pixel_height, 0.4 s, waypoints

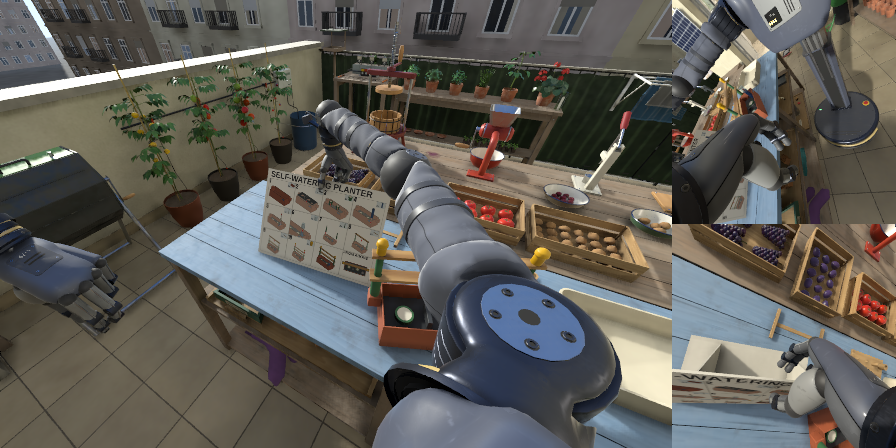R -27 438 697, -34 87 -36, 63 49 60, 40, tips 15 19 124, 24 74 125, 7 74 125, -10 40 66, -21 39 59. L -376 367 206, 0 100 0, -98 0 19, 31, tips 16 -24 125, 24 -70 126, 6 -70 125, -10 -40 66, -21 -39 59. Base. Head -46 40. Camera 682, 0 65 76, 100 0 0

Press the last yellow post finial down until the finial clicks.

R328179263504493497500t500500500i500500500m500500500r500500499l500500500 L092318315500500500501i500500500m500500500r500500500l500500499 B500500500
